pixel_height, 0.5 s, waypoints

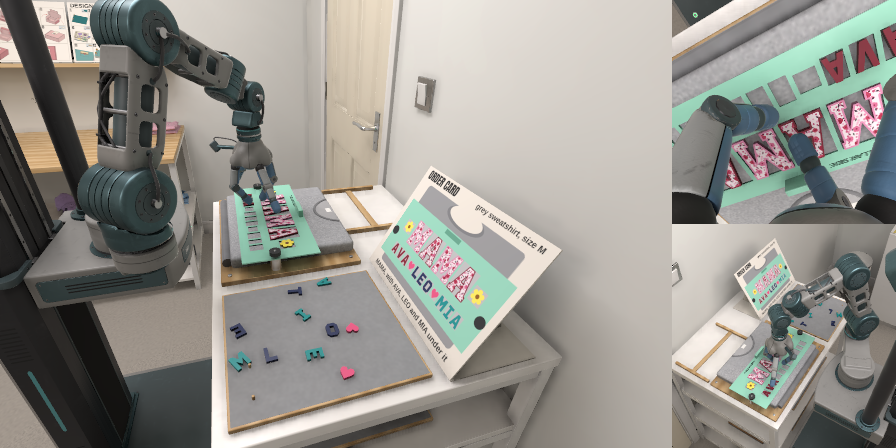R -211 404 866, 0 100 1, 81 -1 59, 20, tips 0 -20 157, 124 0 138, 0 19 157, -124 0 138. Base. Camera 507, 1 49 87, 100 -2 0

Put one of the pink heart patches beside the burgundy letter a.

R284224105499521501501t500500500i500500500m500500500r500500500 B500500500
